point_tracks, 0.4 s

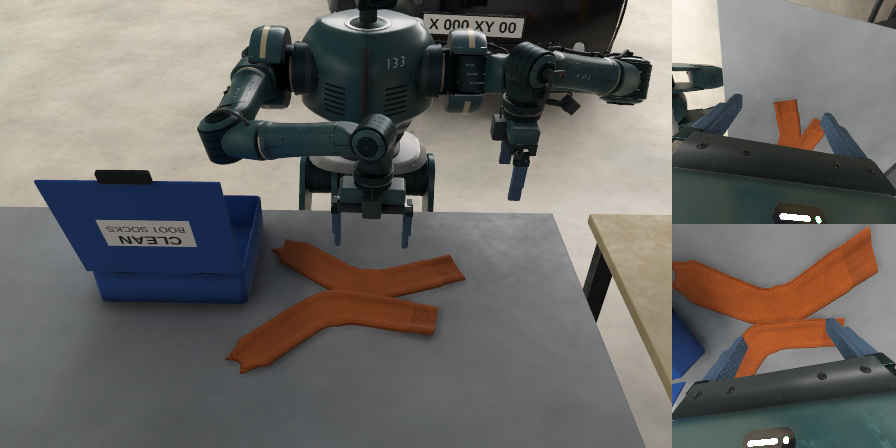R 64 27 1145, 1 80 60, 100 4 -7, 110. L 313 -89 1141, 0 80 61, -8 60 -79, 110. Base. Camera 831, -1 -80 -60
0: (371.8, 182.4, 1.073)
1: (334.4, 236.4, 1.150)
2: (406.3, 239.3, 1.141)
10: (520.3, 114.0, 1.069)
11: (514.1, 194.4, 1.090)
12: (504.0, 155.2, 1.193)
base: (0.000, 0.000, 0.000)

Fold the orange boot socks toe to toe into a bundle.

0: (371.8, 182.3, 1.073)
1: (334.4, 236.4, 1.150)
2: (406.3, 239.2, 1.141)
10: (520.4, 114.0, 1.069)
11: (514.2, 194.4, 1.090)
12: (504.1, 155.1, 1.193)
base: (0.025, 0.042, 0.034)
